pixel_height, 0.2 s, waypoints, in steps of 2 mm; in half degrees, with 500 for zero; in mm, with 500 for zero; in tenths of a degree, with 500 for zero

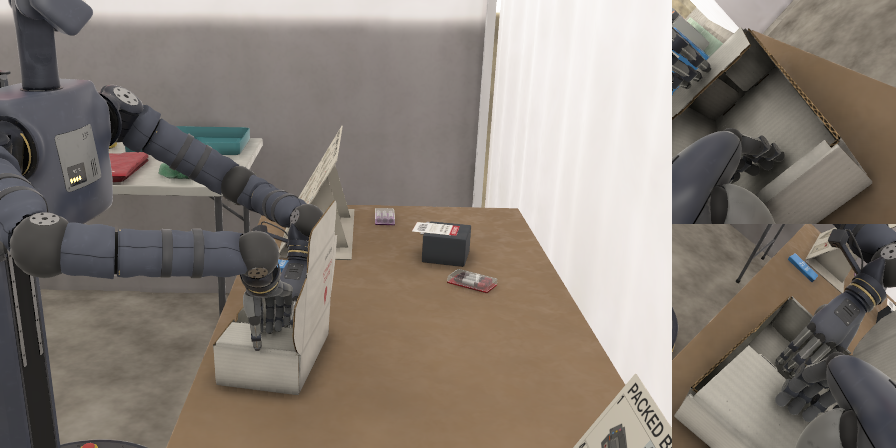R -128 631 1217, 0 100 1, 7 -1 100, 46, tips 15 16 125, 21 77 126, 4 78 126, -12 78 122, -28 80 110. L -93 717 1420, 1 100 3, 26 -3 96, 96, tips 15 10 124, 21 -103 125, 4 -104 125, -12 -105 121, -28 -100 104. Base. Camera 1516, 0 33 94, 100 -1 0

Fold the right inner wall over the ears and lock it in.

R260334442500500500499t500501500i500500500m500499500l500500500 L287327396503500500500t500500500i500500500m499502501r500500500l499498498 B500500500
